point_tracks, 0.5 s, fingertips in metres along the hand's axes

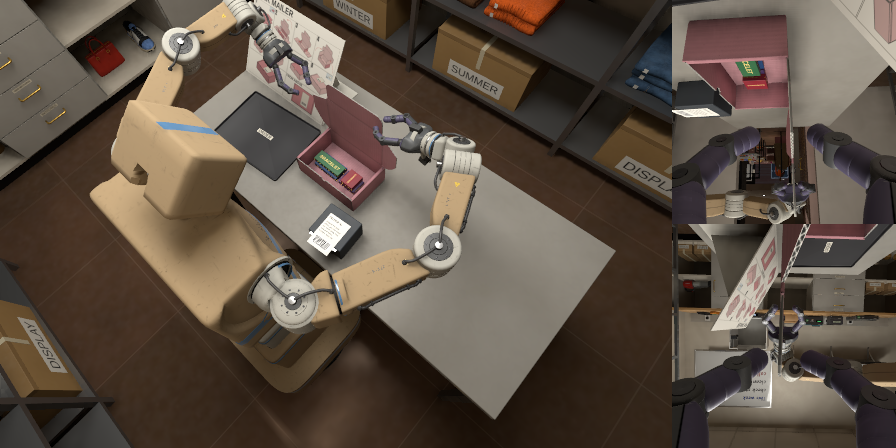R 125 -264 1036, -66 -45 60, -69 68 -25, 24, tips 0 -20 146, 0 20 147. L -107 -429 1206, 62 73 29, 70 -68 24, 35, tips 0 25 146, 0 -26 147. Base. Camera 1125, -9 -40 -91
0: (417.6, 138.1, 0.964)
1: (387.3, 118.9, 1.042)
2: (376.6, 129.0, 1.031)
3 thumb: (0.000, -0.020, 0.146)
4 index: (0.000, 0.020, 0.147)
10: (275.0, 51.4, 1.172)
11: (306.8, 79.5, 1.213)
12: (294.1, 89.9, 1.200)
13 thumb: (0.000, 0.025, 0.146)
14 index: (0.000, -0.026, 0.147)
base: (0.000, 0.000, 0.000)

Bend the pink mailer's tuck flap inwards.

0: (413.1, 136.0, 0.973)
1: (383.4, 117.1, 1.051)
2: (372.6, 127.1, 1.039)
4 index: (0.000, 0.020, 0.146)
10: (279.0, 55.2, 1.178)
11: (309.5, 83.8, 1.218)
12: (299.9, 92.0, 1.207)
13 thumb: (0.000, 0.018, 0.145)
14 index: (0.000, -0.015, 0.145)
